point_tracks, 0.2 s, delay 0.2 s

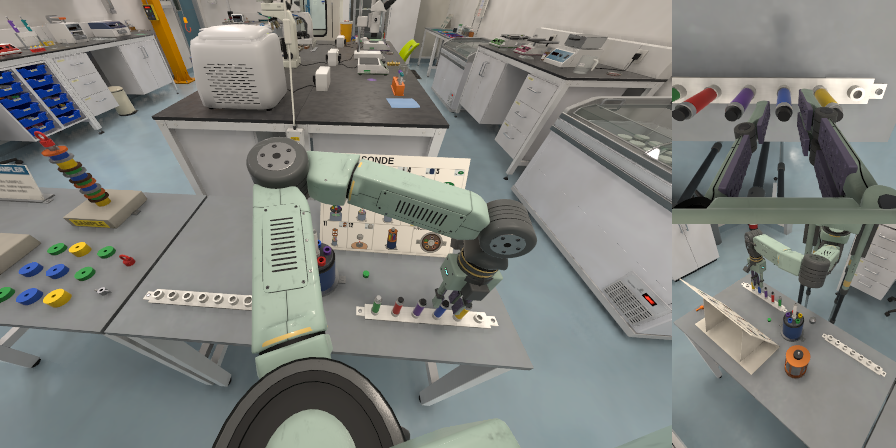R 257 179 519, 0 70 71, 100 6 -5, 30. Base. Camera 581, 0 -71 -71
0: (467.8, 272.1, 0.434)
1: (434.9, 299.6, 0.521)
2: (456.8, 301.2, 0.518)
base: (0.000, 0.000, 0.000)

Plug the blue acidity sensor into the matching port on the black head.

0: (466.5, 273.8, 0.438)
1: (434.0, 300.8, 0.525)
2: (455.8, 302.4, 0.522)
